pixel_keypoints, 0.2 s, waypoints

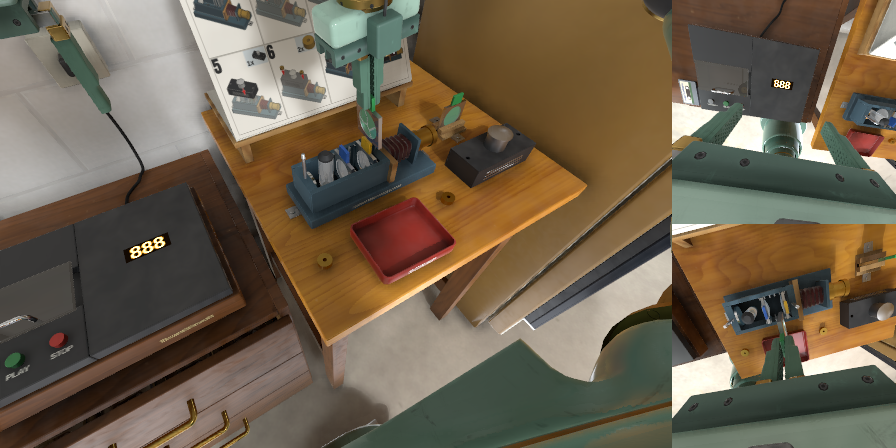R 44 -175 429, 11 52 85, 86 -48 18, 5. L -302 -110 313, 0 59 81, 89 -36 26, 110. Base. Camera 455, 0 -58 -81

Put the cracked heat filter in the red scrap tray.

R521241499534364509547351499 L103125501269310501131363501 B500500500
